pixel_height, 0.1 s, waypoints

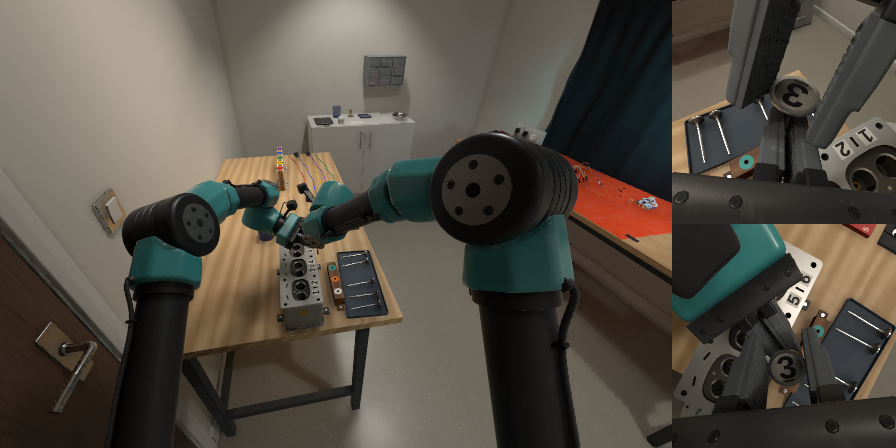R -68 481 629, -31 81 49, 68 -17 71, 31. L -70 527 637, 91 33 -26, -35 23 -91, 5. Camera 737, 0 59 81, 100 0 0

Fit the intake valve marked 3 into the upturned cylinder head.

R312230257500500501470 L313240211501499500515
